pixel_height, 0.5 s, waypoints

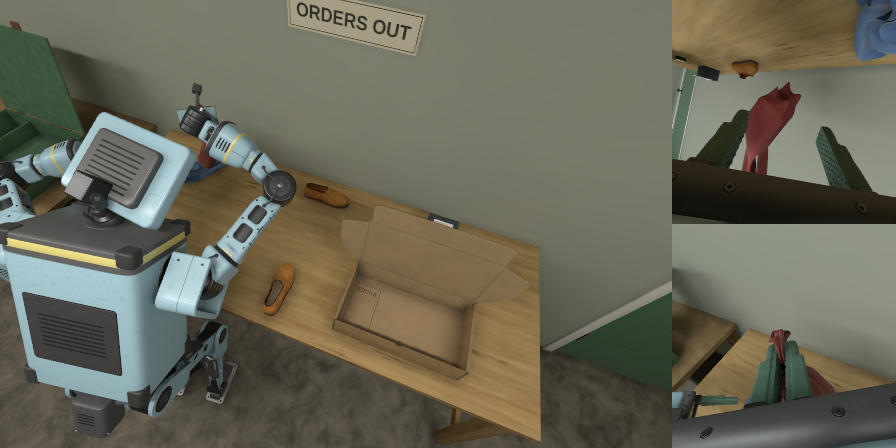R -426 681 986, -26 42 87, 96 0 29, 6. L -577 880 950, 89 38 27, -29 0 96, 70. Base. Camera 1071, 5 79 61, 100 -6 0

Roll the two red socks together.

R200110389500500500496 L171159190500500500500
